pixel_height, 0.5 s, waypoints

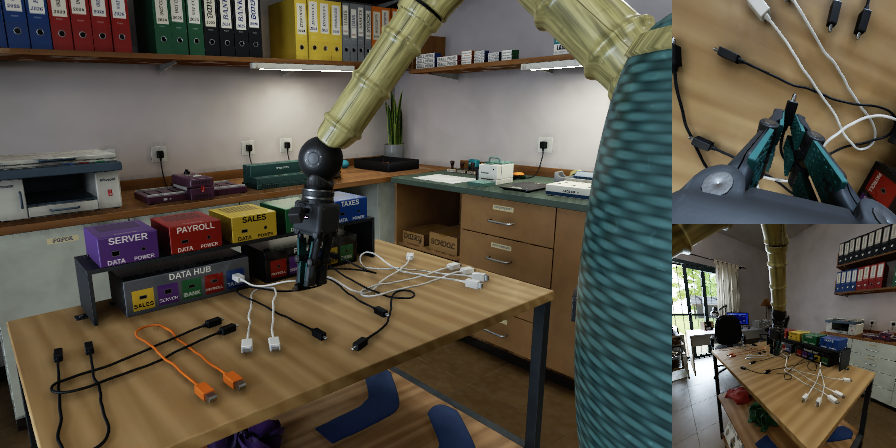R -55 327 967, -10 99 -11, -68 1 73, 12. Base. Camera 398, -1 23 97, 100 2 0

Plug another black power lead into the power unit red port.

R303265077501589498488 B500500500
